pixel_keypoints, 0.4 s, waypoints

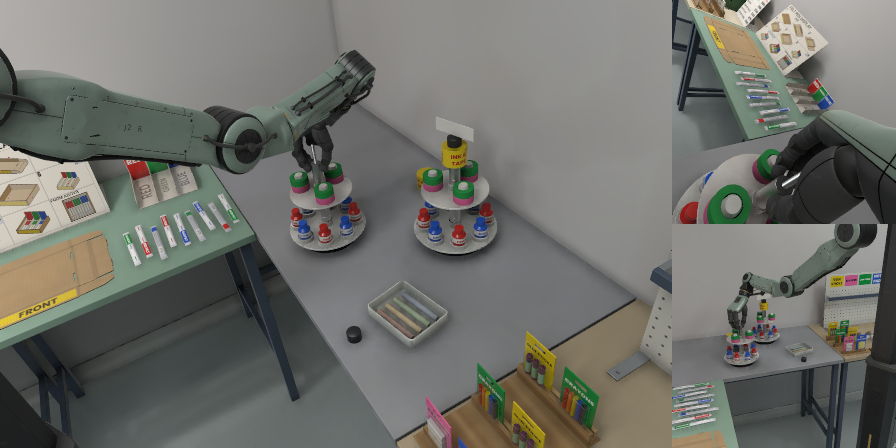R -47 -143 1280, 14 78 61, -88 -18 43, 18, tips 19 37 149, 31 74 150, 8 74 150, -13 49 79. Base. Camera 893, -14 -77 -62

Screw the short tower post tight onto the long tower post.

R471343500482412500477407499t501511497i499495498m500495498r500500494 B500500500
